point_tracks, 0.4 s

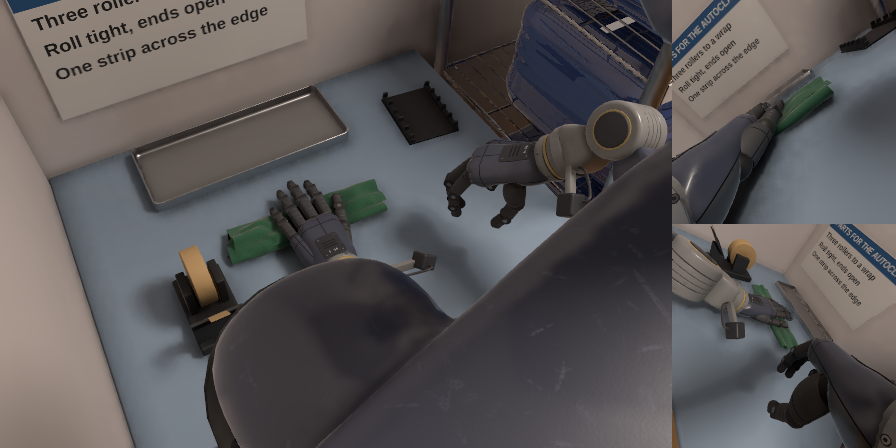R 198 -16 928, -9 58 81, -91 -38 17, 40, tips 15 19 125, 23 74 126, 7 74 125, -10 40 66, -22 39 59. L -19 36 1044, -15 19 97, 41 91 -12, 29, tips 55 -104 74, 27 -143 96, 4 -153 102, -18 -145 97, -40 -123 85. Base. Camera 1643, -3 -62 -78
0: (502.8, 154.3, 0.831)
1: (497.8, 219.8, 0.923)
2: (456.9, 203.4, 0.933)
3: (0.015, 0.019, 0.125)
4: (0.023, 0.074, 0.126)
5: (0.007, 0.074, 0.125)
6: (-0.010, 0.040, 0.066)
7: (-0.022, 0.039, 0.059)
10: (334.0, 232.3, 0.928)
11: (329.2, 260.1, 1.042)
12: (316.4, 231.6, 1.047)
13: (0.055, -0.104, 0.074)
14: (0.027, -0.143, 0.096)
15: (0.004, -0.153, 0.102)
16: (-0.018, -0.145, 0.097)
17: (-0.040, -0.123, 0.085)
base: (0.000, 0.000, 0.000)

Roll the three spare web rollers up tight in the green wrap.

0: (502.6, 154.2, 0.831)
1: (497.6, 219.8, 0.923)
2: (456.7, 203.4, 0.933)
7: (-0.021, 0.039, 0.059)
10: (334.3, 228.9, 0.916)
11: (329.6, 258.4, 1.030)
12: (316.2, 228.9, 1.036)
13: (0.057, -0.103, 0.075)
17: (-0.040, -0.122, 0.086)
